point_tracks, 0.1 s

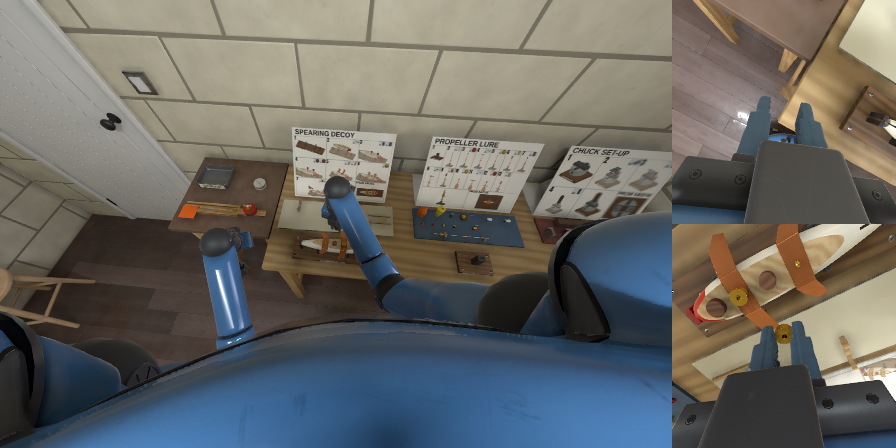R 3 8 834, 0 48 88, -93 -33 18, 17. L -314 65 772, -10 9 99, 97 -22 12, 28. Camera 863, 0 -49 -87
0: (336.1, 207.8, 0.729)
1: (340.5, 226.8, 0.831)
2: (331.2, 223.5, 0.837)
10: (231.6, 241.9, 0.653)
11: (251.0, 240.4, 0.774)
12: (236.9, 243.6, 0.769)

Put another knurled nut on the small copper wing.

0: (328.7, 214.2, 0.721)
1: (332.1, 231.0, 0.826)
2: (326.6, 231.0, 0.826)
